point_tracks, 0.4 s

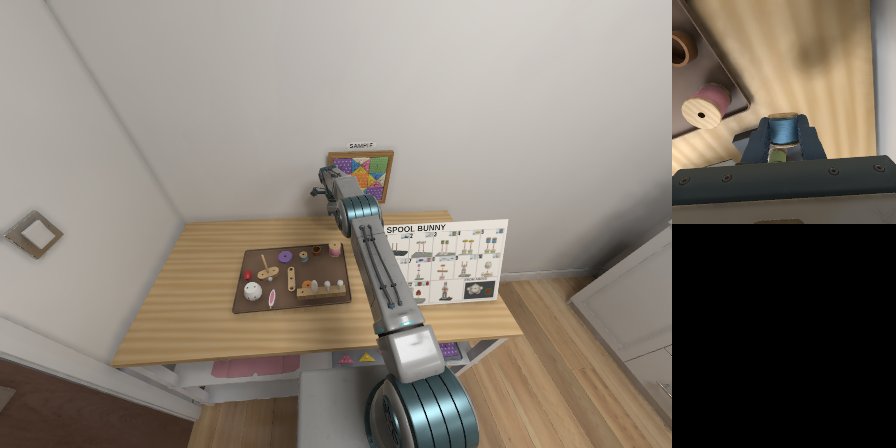R 18 -16 1029, 19 74 65, 22 -68 70, 29. Base. Camera 1562, 0 -72 -70
0: (334.0, 196.9, 0.950)
1: (338.1, 223.1, 1.012)
2: (340.4, 215.6, 1.046)
base: (0.000, 0.000, 0.000)

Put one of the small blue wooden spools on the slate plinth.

0: (333.1, 195.2, 0.937)
1: (346.2, 219.5, 0.990)
2: (347.1, 213.4, 1.018)
